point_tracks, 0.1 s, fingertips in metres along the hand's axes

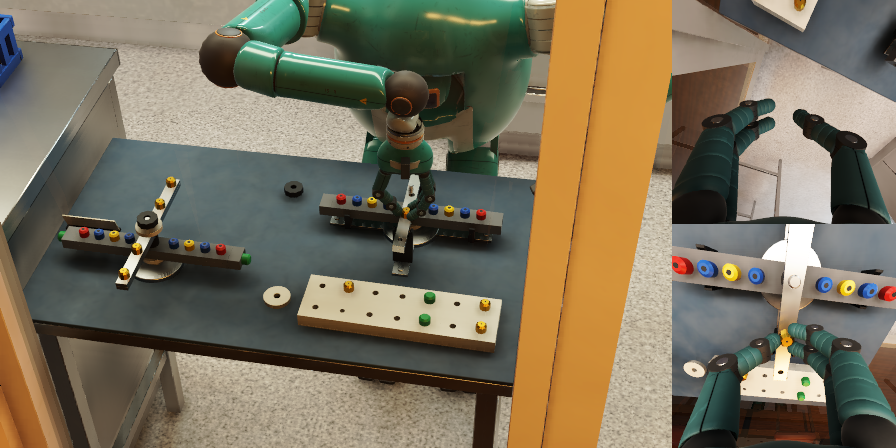R 116 -26 1838, 4 75 66, 100 0 -5, 6, tips 0 -12 144, 12 12 145, -12 11 146. L 370 31 1680, 2 77 64, -16 -63 76, 19, tips 0 19 145, 12 -17 147, -12 -17 146. Base. Camera 1303, -4 -75 -66
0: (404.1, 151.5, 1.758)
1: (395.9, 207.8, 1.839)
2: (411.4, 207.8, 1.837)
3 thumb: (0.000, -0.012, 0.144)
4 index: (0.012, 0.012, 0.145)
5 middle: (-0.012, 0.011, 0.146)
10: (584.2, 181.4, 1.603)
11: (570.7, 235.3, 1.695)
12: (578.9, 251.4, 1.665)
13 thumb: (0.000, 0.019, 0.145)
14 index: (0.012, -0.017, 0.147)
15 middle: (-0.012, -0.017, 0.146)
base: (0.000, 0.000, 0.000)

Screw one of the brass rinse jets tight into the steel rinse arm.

0: (404.2, 151.1, 1.758)
1: (398.5, 205.6, 1.842)
2: (409.0, 209.2, 1.834)
3 thumb: (0.000, 0.001, 0.138)
4 index: (0.012, 0.004, 0.142)
5 middle: (-0.012, 0.001, 0.142)
10: (584.1, 181.4, 1.604)
11: (570.7, 235.2, 1.695)
12: (578.8, 251.5, 1.665)
13 thumb: (0.000, 0.018, 0.145)
